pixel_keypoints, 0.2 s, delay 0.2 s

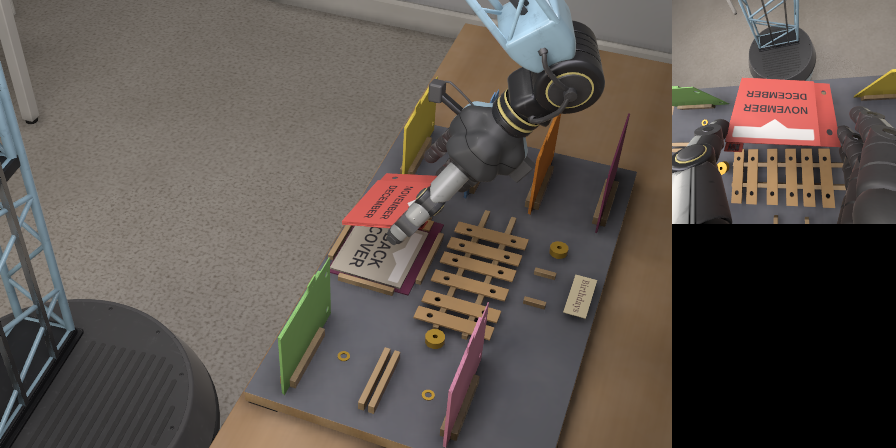R 122 -35 1334, -53 54 66, 44 -49 75, 145, tips 0 -85 176, 30 94 176, 0 83 179, -30 94 176. Camera 1002, -1 -74 -67

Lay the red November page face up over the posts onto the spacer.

R642434519557532527594435511t500508503i500501500m500488503r500500500
